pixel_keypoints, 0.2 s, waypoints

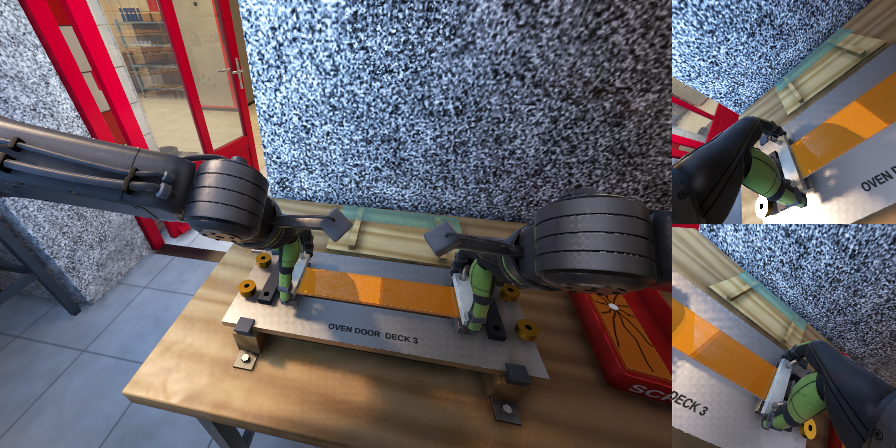R 199 108 412, 0 80 60, 18 -59 79, 87, tips 15 -3 125, 24 99 126, 7 99 126, -10 42 56, -22 42 51. L -67 78 454, 0 81 59, -20 58 -79, 87, tips 15 5 125, 23 -97 126, 6 -97 125, -10 -43 56, -22 -42 51. Base. Camera 430, 0 -80 -59

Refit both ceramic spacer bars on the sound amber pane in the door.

R656517506635647519623574493t501522501i499487502m500490500r501499501l501499501 L452480506450600520468542493t500477502i500512502m501512500r500501501l500500501 B500500500
